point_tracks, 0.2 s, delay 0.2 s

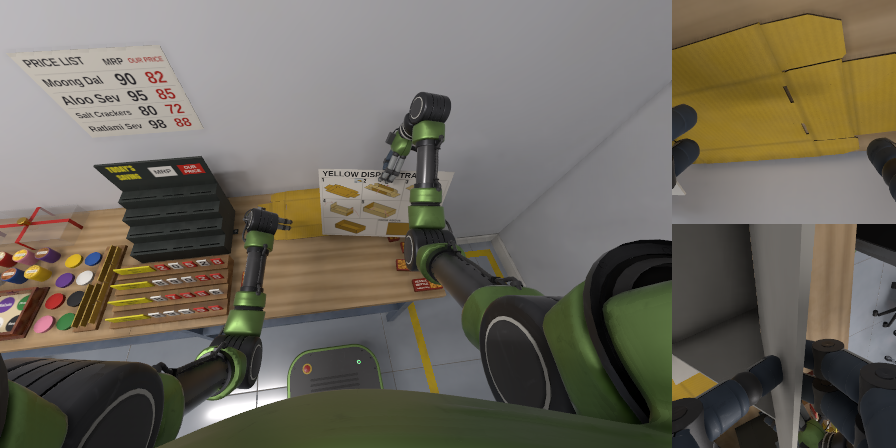R 154 -148 784, -33 78 54, 3 58 -82, 0, tips 0 -7 144, 12 7 146, -12 6 146. L -234 -11 936, 19 4 98, -95 -23 20, 104, tips 0 61 145, 12 -60 147, -12 -60 147. Base. Camera 903, 0 -53 -85
0: (401.4, 140.5, 0.720)
1: (382.9, 175.2, 0.793)
2: (384.1, 177.8, 0.776)
3: (0.000, -0.007, 0.144)
4: (0.012, 0.007, 0.146)
5: (-0.012, 0.006, 0.146)
10: (257.7, 218.4, 0.818)
11: (258.9, 216.6, 0.948)
12: (288.4, 224.0, 0.924)
13: (0.000, 0.061, 0.145)
14: (0.012, -0.060, 0.147)
15: (-0.012, -0.060, 0.147)
base: (0.000, 0.000, 0.000)

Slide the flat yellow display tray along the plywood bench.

0: (401.8, 140.1, 0.720)
1: (383.3, 174.9, 0.792)
2: (384.5, 177.5, 0.776)
3: (0.000, 0.012, 0.134)
4: (0.012, -0.009, 0.138)
5: (-0.012, -0.012, 0.137)
10: (271.9, 199.3, 0.902)
11: (271.9, 199.5, 1.032)
12: (299.0, 206.0, 1.006)
13: (0.000, 0.061, 0.146)
14: (0.012, -0.060, 0.146)
15: (-0.012, -0.060, 0.146)
